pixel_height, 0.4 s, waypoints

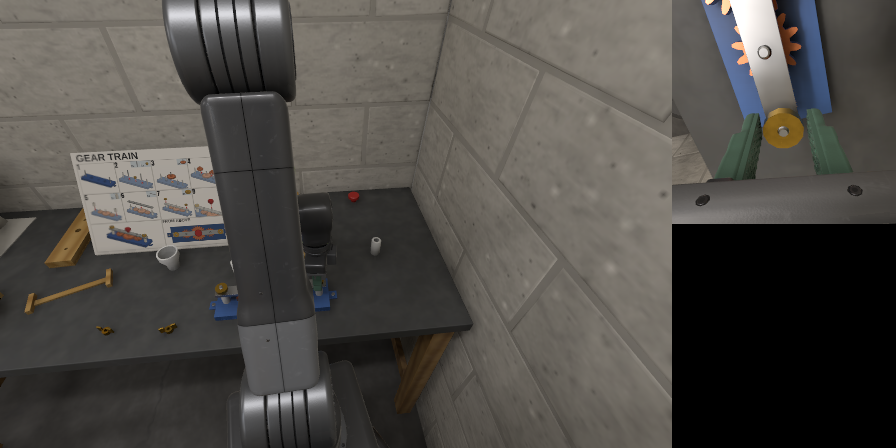R -44 628 463, 0 100 0, 5 0 100, 35. Base. Camera 705, 0 69 73, 100 0 0

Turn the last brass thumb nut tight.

R318278077500454500465 B500500500
